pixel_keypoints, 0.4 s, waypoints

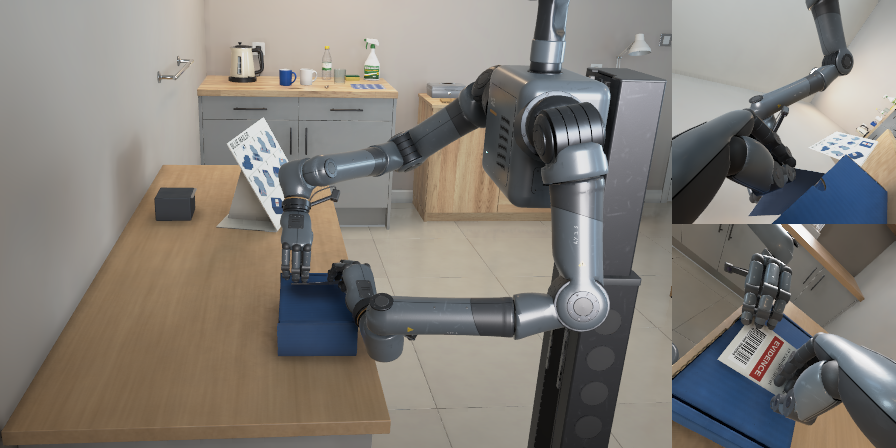R -78 110 1522, -5 93 37, 1 37 -93, 10, tips 16 33 124, 25 60 125, 6 60 125, -14 61 121. L 16 123 1464, -47 6 88, -2 100 -8, 0, tips 17 -40 123, 24 -52 125, 6 -54 124, -13 -51 121. Base. Camera 1519, 3 -94 -34

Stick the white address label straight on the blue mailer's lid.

R466501500465570498464578502t500500500i500500500m500499499r500501501 L535584500506590500507577500t501494498i500505499m500501499r500501499 B500500501
